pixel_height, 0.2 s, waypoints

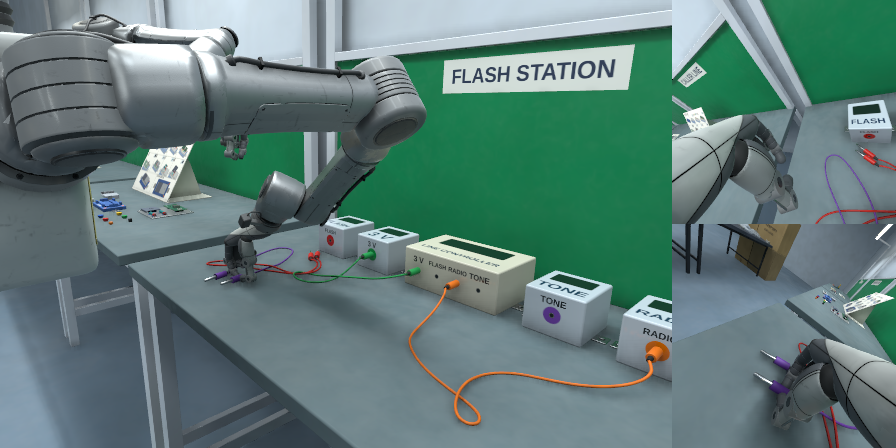R -209 375 955, -4 100 -4, -75 -1 67, 0, tips 18 40 121, 19 63 122, 6 47 77, -11 43 68. L -232 123 1091, 5 100 -2, -16 -1 -99, 9, tips 17 -33 122, 18 -69 124, 7 -47 80, -11 -43 71. Base. Camera 376, 0 25 97, 100 0 0

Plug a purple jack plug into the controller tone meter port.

R240278003500500500500t505534479i508468476m500500497r500500497 L237157254500500500501t501500500i500500500m500500500r500500500 B500500500
